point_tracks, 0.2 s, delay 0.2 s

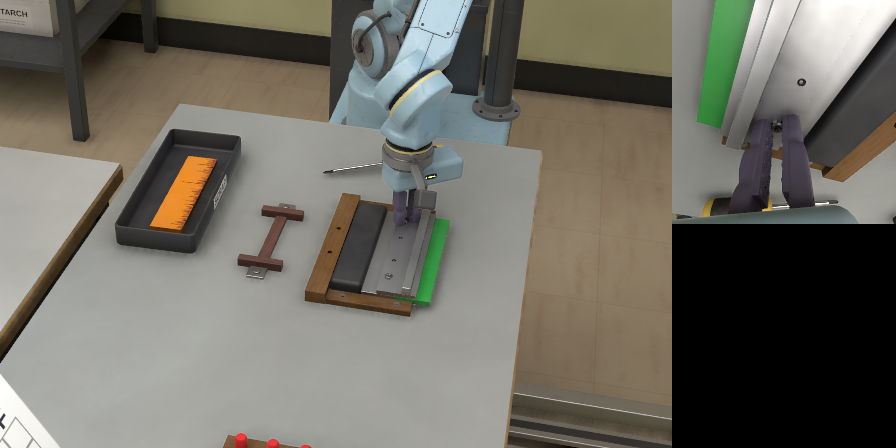R 92 -12 1543, -3 82 57, -91 21 -35, 9. Camera 903, 3 -82 -57
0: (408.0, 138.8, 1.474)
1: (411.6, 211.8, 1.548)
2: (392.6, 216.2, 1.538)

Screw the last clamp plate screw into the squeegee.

0: (407.3, 138.0, 1.478)
1: (411.0, 215.8, 1.542)
2: (392.3, 209.9, 1.552)
